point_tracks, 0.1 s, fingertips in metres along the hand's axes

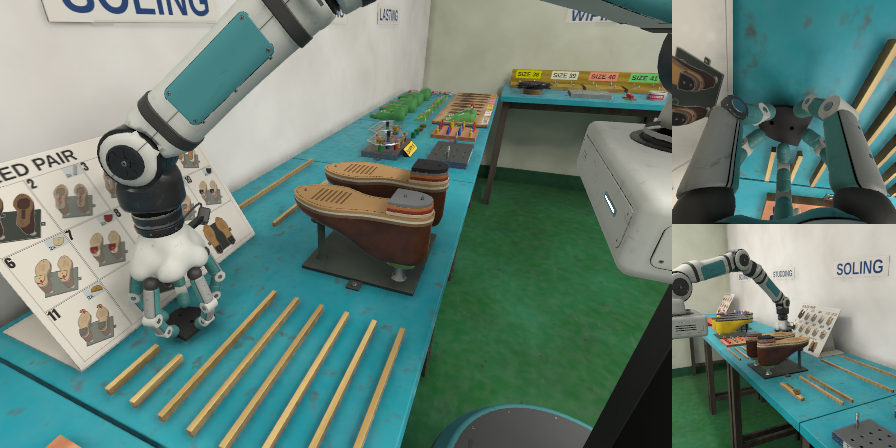R -230 135 555, 1 88 48, 41 43 -80, 47, tips 0 -30 146, 31 -10 146, 19 25 146, -20 26 146, -31 -11 146. Base. Camera 1209, -1 -88 -48
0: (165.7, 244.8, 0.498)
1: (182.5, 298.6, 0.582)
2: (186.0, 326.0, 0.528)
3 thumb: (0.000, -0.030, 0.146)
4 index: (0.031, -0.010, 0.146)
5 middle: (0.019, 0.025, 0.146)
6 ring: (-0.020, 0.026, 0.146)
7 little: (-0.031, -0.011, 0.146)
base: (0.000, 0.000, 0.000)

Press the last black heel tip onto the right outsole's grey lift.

0: (165.0, 242.3, 0.496)
1: (182.3, 299.4, 0.574)
2: (185.0, 320.7, 0.532)
3 thumb: (0.000, -0.028, 0.145)
4 index: (0.026, -0.008, 0.144)
5 middle: (0.015, 0.021, 0.144)
6 ring: (-0.016, 0.023, 0.145)
7 little: (-0.027, -0.009, 0.145)
